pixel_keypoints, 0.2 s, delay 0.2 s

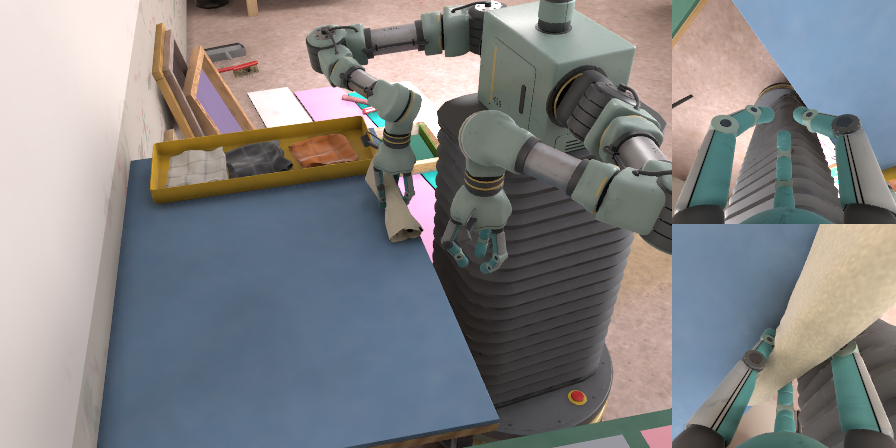R 126 -57 1554, -3 79 61, 97 -13 21, 25, tips 0 -18 156, 19 8 146, -18 13 147. L 237 58 1147, 6 78 62, -100 9 -2, 27, tips 0 21 146, 18 -11 147, -19 -11 147. Base. Camera 961, -5 -78 -62

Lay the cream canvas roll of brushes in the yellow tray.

R557393499547461500559459498t500511497i495498500m502486497 L644465500624551500654548500t500500500i500500500m500500500 B500500500
